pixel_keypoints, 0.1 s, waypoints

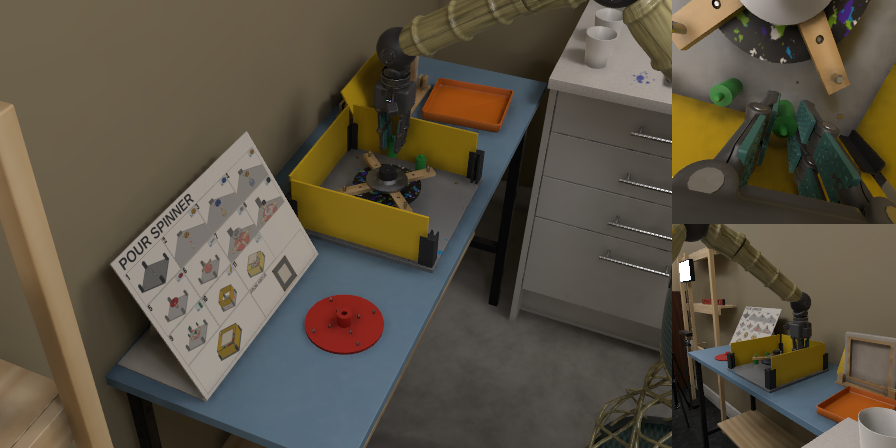R 129 -191 1936, 1 77 64, -91 -26 32, 20. Base. Camera 1173, -1 -77 -64

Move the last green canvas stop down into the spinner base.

R557323511560391512551388509 B500500500
